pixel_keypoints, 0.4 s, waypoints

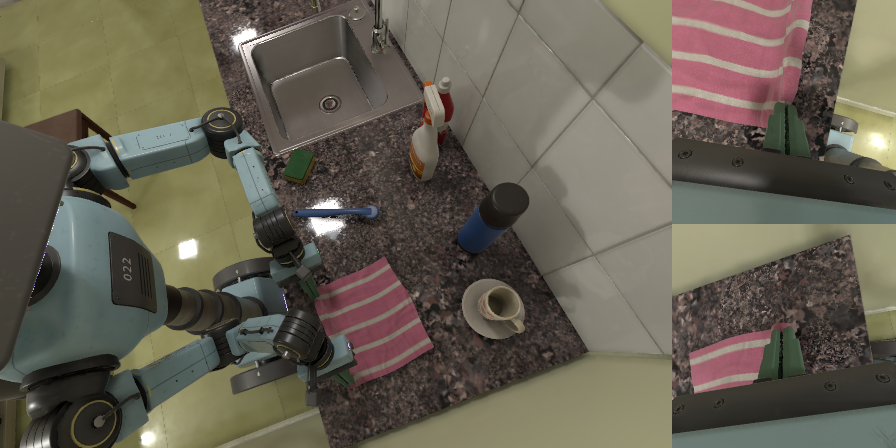R 26 342 701, 46 68 56, -87 47 15, 2. L -55 166 774, 35 76 54, -91 42 -1, 2. Camera 1744, -12 -35 -93

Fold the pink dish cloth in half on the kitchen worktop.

R512672446542709451535714450 L477520459496580455502577455
